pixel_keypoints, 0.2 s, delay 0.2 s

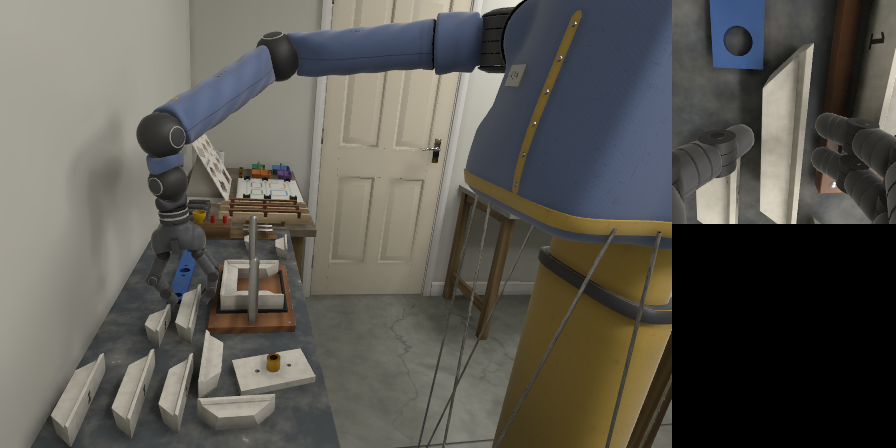R -334 161 972, 4 94 34, 98 -10 15, 48, tips 0 -36 176, 15 35 178, -15 34 178. Camera 551, 9 -94 -33

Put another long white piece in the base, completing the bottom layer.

R344540505336615504370609505t500500500i500500500m500500500
